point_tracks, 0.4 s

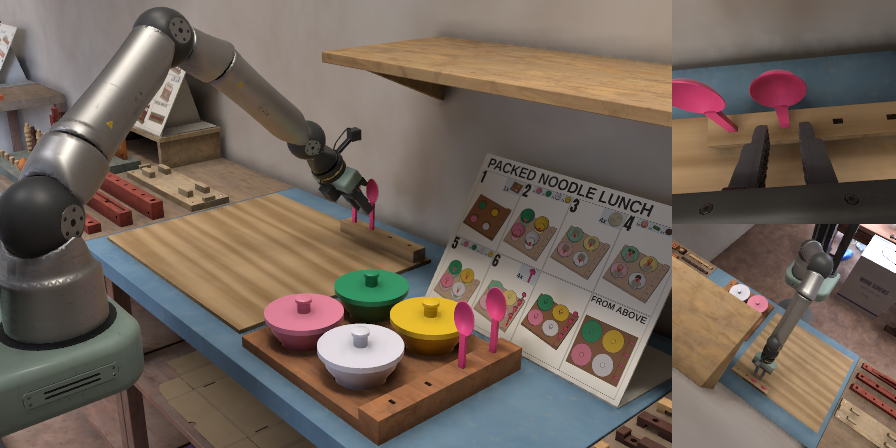R 56 -39 1636, 51 57 64, 62 27 -74, 24. Base. Camera 650, -2 -93 -36
0: (332.2, 170.9, 1.559)
1: (354.4, 202.3, 1.652)
2: (367.6, 207.5, 1.620)
base: (0.000, 0.000, 0.000)

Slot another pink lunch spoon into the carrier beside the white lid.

0: (338.9, 179.2, 1.577)
1: (360.4, 209.7, 1.671)
2: (373.6, 215.0, 1.638)
